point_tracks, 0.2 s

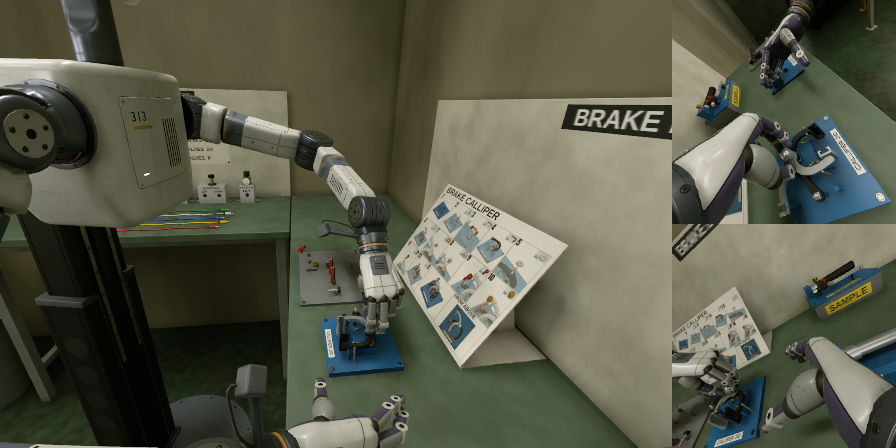R 32 247 432, 24 1 97, 96 12 -24, 96, tips 15 -12 123, 21 106 124, 4 106 125, -13 107 122, -28 104 102. L 71 197 608, -2 92 38, -18 -38 91, 22, tips 15 -29 124, 24 -66 125, 6 -66 126, -10 -39 64, -22 -39 59. Base. Camera 474, 2 -93 -37
0: (337.7, 455.9, 0.315)
1: (319.1, 383.7, 0.446)
2: (397.9, 404.4, 0.418)
3: (0.015, -0.012, 0.123)
4: (0.021, 0.106, 0.124)
5: (0.004, 0.106, 0.125)
6: (-0.013, 0.107, 0.122)
7: (-0.028, 0.104, 0.102)
10: (373.8, 268.6, 0.562)
11: (366.8, 313.0, 0.627)
12: (372.8, 326.8, 0.589)
13: (0.015, -0.029, 0.124)
14: (0.024, -0.066, 0.125)
15: (0.006, -0.066, 0.126)
16: (-0.010, -0.039, 0.064)
17: (-0.022, -0.039, 0.059)
base: (0.000, 0.000, 0.000)

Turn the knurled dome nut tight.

0: (337.9, 455.7, 0.316)
1: (319.2, 383.6, 0.446)
2: (397.9, 404.3, 0.418)
10: (373.2, 268.3, 0.563)
11: (363.7, 313.7, 0.625)
12: (375.1, 326.1, 0.591)
13: (0.015, -0.028, 0.124)
14: (0.024, -0.065, 0.125)
16: (-0.010, -0.040, 0.065)
17: (-0.021, -0.040, 0.059)
